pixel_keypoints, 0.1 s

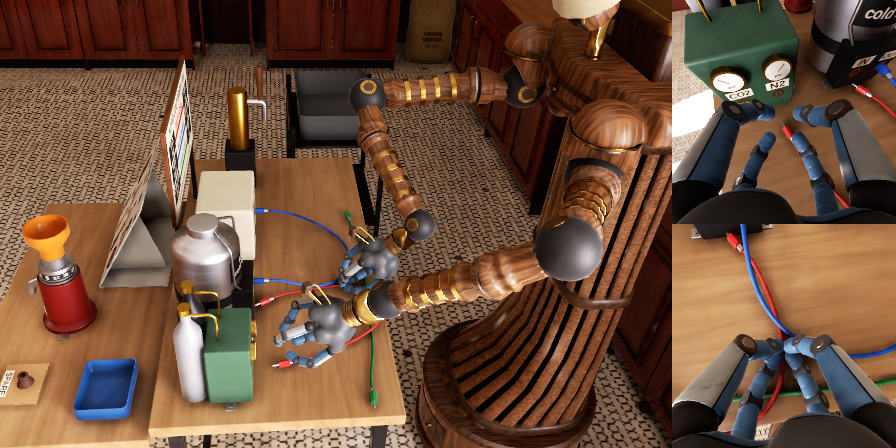R 28 163 1797, -67 56 48, 58 -1 82, 6, tips 0 -12 178, 12 0 177, 2 14 178, -14 -2 177. L -109 273 1497, -77 40 50, -27 -91 31, 44, tips 0 31 179, 31 0 179, 0 -32 179, -31 0 179. Base. Camera 1216, 4 -80 -59

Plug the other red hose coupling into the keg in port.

R540552494508586496511585492t500507497i491500495m498490494r511502494 L492648500449651501456694499t500500500i500500500m500500500r500500500
